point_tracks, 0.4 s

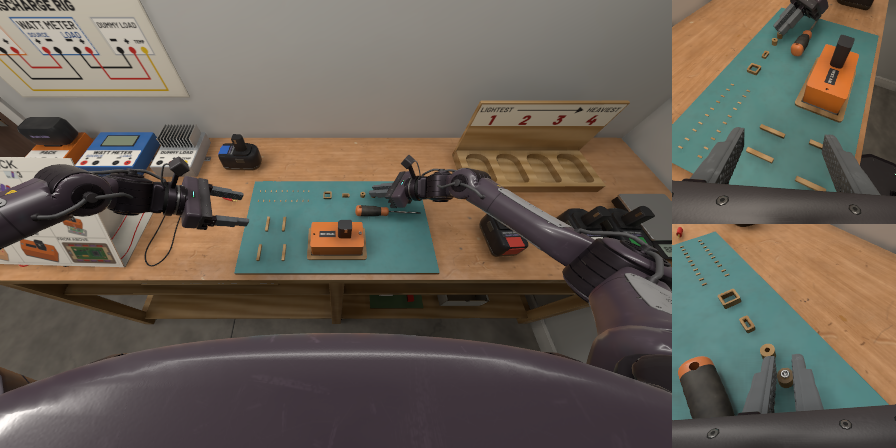R 124 -106 781, -71 -5 71, 50 -74 45, 14. L -233 -38 597, 74 9 67, 35 80 -49, 73. Base. Head 0 58. Camera 1529, 0 -53 -85
0: (408.7, 187.9, 0.696)
1: (371.7, 193.6, 0.773)
2: (376.4, 186.3, 0.789)
10: (182.3, 199.9, 0.517)
11: (242.2, 222.7, 0.574)
12: (236.3, 193.4, 0.620)
base: (0.000, 0.000, 0.000)
head: (-0.003, 1.012)

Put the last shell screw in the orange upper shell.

0: (408.9, 187.8, 0.696)
1: (372.5, 192.5, 0.775)
2: (375.9, 187.1, 0.786)
head: (-0.006, 1.011)
